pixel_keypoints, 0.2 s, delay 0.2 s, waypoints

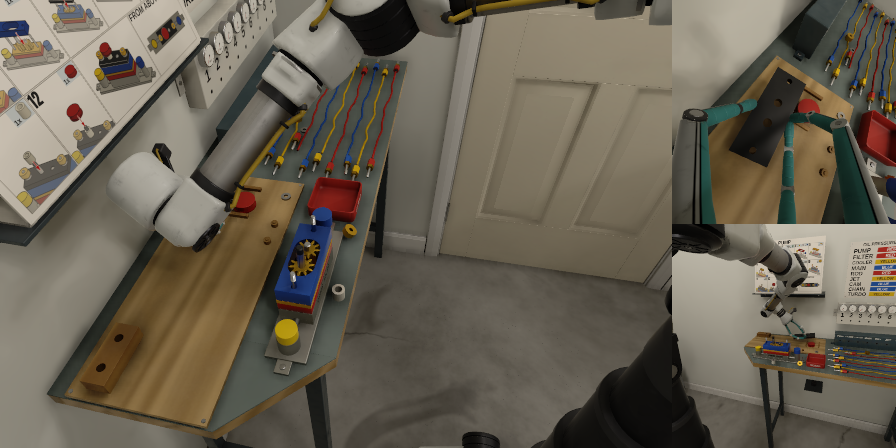R -233 -31 902, 3 5 100, 99 12 -4, 39, tips 0 -53 200, 10 11 201, -2 10 199. Base. Camera 663, -3 -69 -72

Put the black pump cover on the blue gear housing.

R388454400395466413419470414t500526497i498478495m513470488 B500499500
